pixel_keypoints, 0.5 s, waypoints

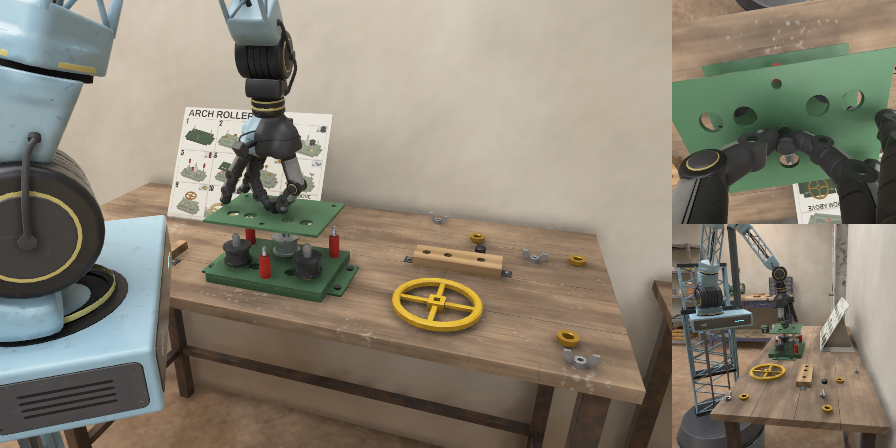R -120 -44 968, 0 88 48, -86 -24 45, 10, tips 0 -17 175, 30 101 174, 0 17 178, -30 102 174. Base. Camera 510, -1 -92 -40

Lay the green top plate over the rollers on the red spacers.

R435396509443483511434480506t500525487i500500500m500461478r500506496 B500500500
